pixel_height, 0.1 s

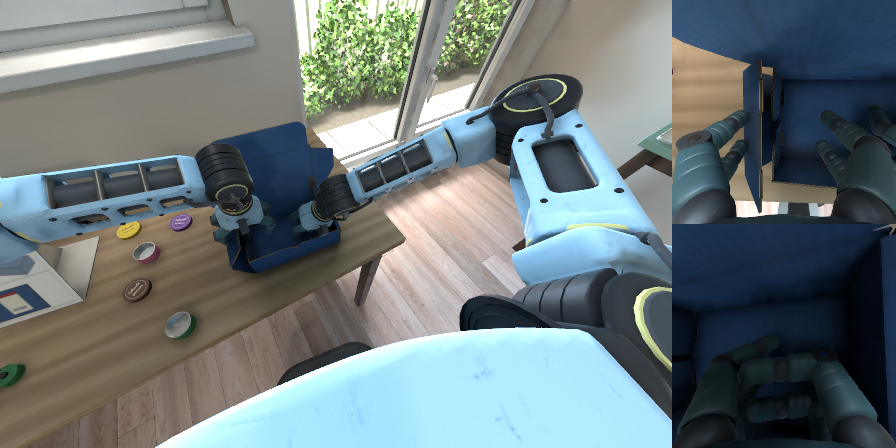R -87 518 355, -42 86 28, 87 30 38, 0, tips 19 -12 129, 19 -21 85, -19 -21 85, -19 -20 131. L -212 441 294, -22 95 21, 90 12 41, 73, tips 19 45 131, 19 -44 131, -19 -48 131, -19 45 131. Base. Head -20 55. Camera 536, 0 82 57, 100 0 0

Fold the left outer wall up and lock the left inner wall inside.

R305227008501500497500t500500501i500500500m500500500r500498502 L256221103505500488501t500499500i500499500m500505500r500501500 B500500500
